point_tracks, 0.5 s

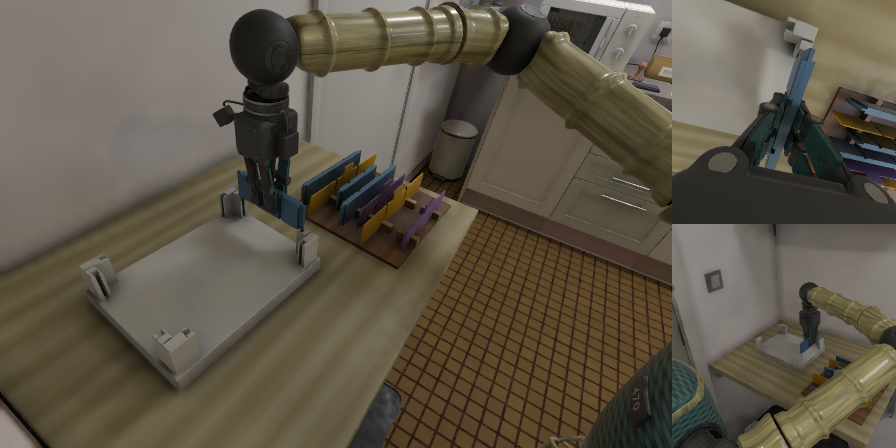R -113 -47 609, -10 76 64, 59 -47 65, 12. Camera 471, 10 -77 -63
0: (266.1, 128.5, 0.532)
1: (261.1, 199.0, 0.598)
2: (274.6, 191.0, 0.619)

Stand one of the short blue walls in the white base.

0: (266.2, 132.4, 0.536)
1: (262.4, 201.3, 0.604)
2: (273.6, 194.5, 0.621)
